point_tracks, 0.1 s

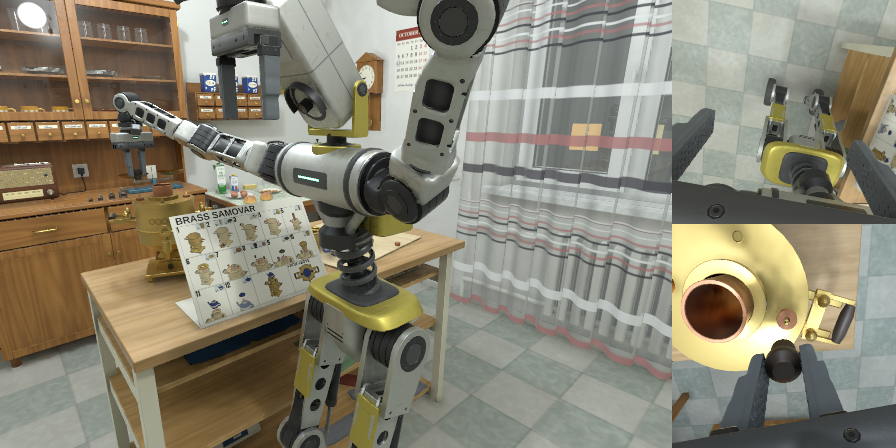R -634 -168 1265, 0 96 27, -66 20 -73, 27. L -118 -154 539, 1 96 27, -62 -21 76, 110. Base. Camera 524, -1 -96 -27
0: (130.5, 131.7, 1.233)
1: (143.2, 169.6, 1.282)
2: (128.2, 171.1, 1.248)
10: (241.4, 11.8, 0.507)
11: (228.0, 110.1, 0.589)
12: (271.4, 109.0, 0.490)
base: (0.000, 0.000, 0.000)

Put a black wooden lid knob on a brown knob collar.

0: (130.2, 131.8, 1.232)
1: (138.7, 170.1, 1.272)
2: (132.3, 170.8, 1.257)
10: (240.7, 11.9, 0.507)
11: (227.4, 110.3, 0.588)
12: (270.7, 109.2, 0.489)
